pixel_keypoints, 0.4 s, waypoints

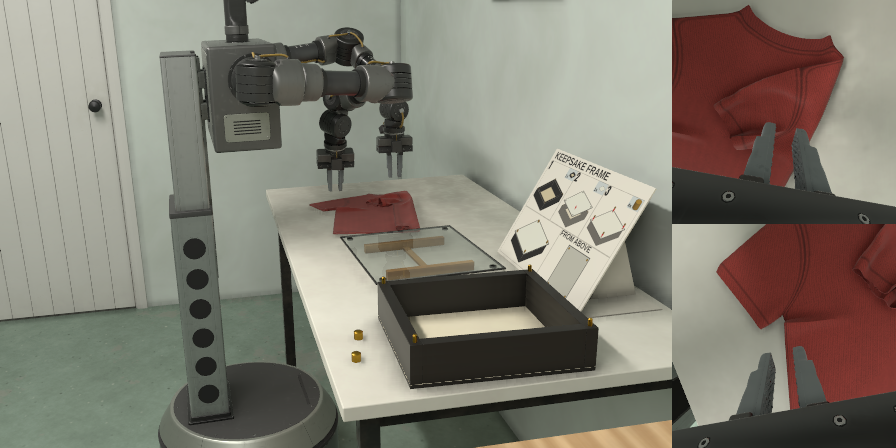R -2 -116 2236, 0 87 50, 99 -6 10, 20. L 191 -165 2352, 3 96 29, 99 -7 11, 19. Base. Camera 639, -4 -95 -29

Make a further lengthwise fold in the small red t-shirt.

R507379454500439448517438446 L532346507540399506525401508
